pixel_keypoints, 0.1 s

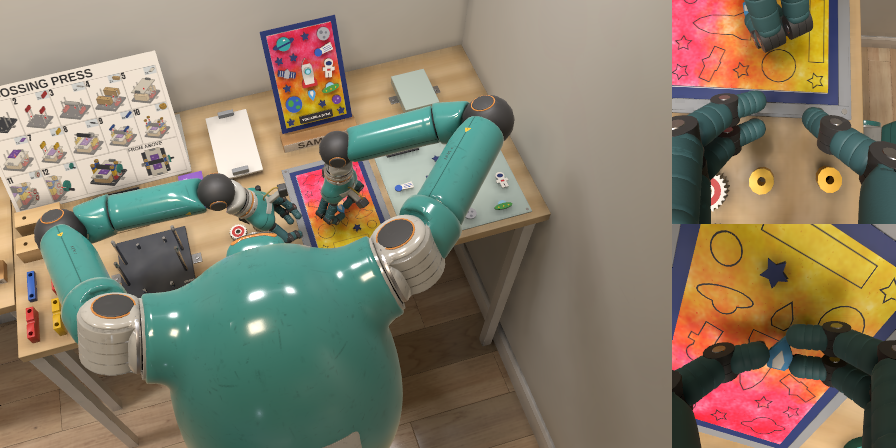R 12 -27 1601, 4 52 85, -70 63 -35, 11, tips 0 -18 129, 12 10 131, -12 10 131. L -91 3 1539, 60 28 75, 27 81 -51, 26, tips 0 22 145, 12 -21 146, -12 -21 147. Base. Camera 1381, -4 -52 -85

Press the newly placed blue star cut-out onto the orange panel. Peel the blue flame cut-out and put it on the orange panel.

R502438501508478500502486503t500503498i500499498m500497498 L420477500460515499455486501t500500500i500499500m500500500 B500500500
